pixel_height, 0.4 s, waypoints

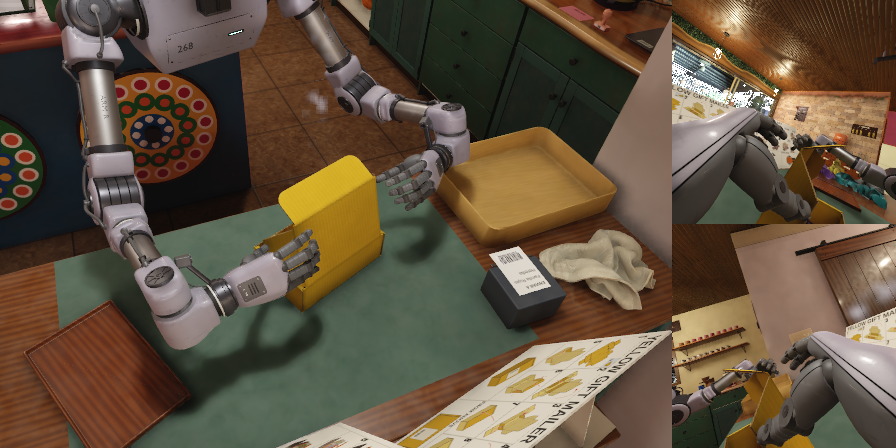R -54 691 611, 39 28 88, 83 -53 -20, 87, tips 15 -5 124, 25 96 125, 5 97 125, -15 97 122, -37 92 108. L 141 692 792, -90 29 -34, -15 53 84, 86, tips 15 5 124, 25 -97 126, 5 -96 125, -15 -97 122, -38 -95 107. Base. Camera 888, 4 72 69, 100 -5 0

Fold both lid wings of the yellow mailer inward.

R299231193494487507491t500508501i500500500m500500500r500500500l499503498 L369189192507513493492t500492501i500501500m500501500r500500500l500500500
